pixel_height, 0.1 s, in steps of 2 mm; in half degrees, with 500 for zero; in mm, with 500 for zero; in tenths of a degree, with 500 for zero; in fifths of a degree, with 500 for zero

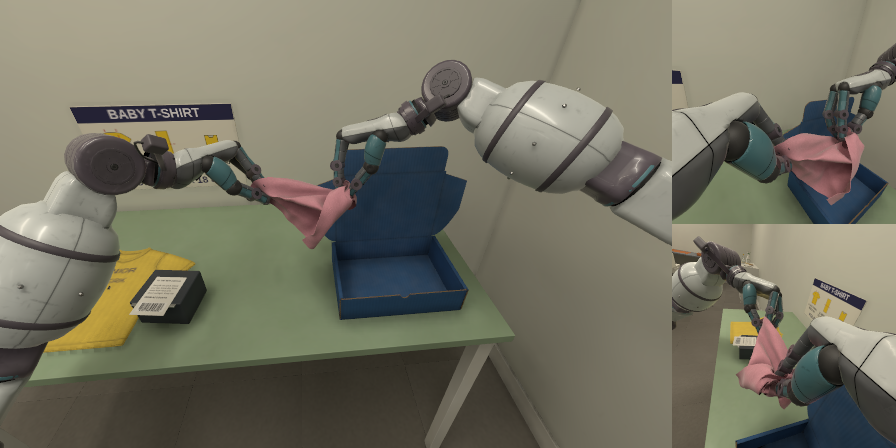R 19 279 530, -31 91 -26, -88 -17 44, 0, tips 20 48 153, 30 65 155, 4 61 155. L -144 282 516, 69 72 9, -16 27 -95, 0, tips 19 -47 153, 31 -59 154, 6 -58 153. Base. Head -5 35. Camera 1382, 0 57 82, 100 0 0

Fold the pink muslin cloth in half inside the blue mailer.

R345186552500500500511t502487500i500516501m500526502 L263191550t505470488i497518491m501506497 B500500500
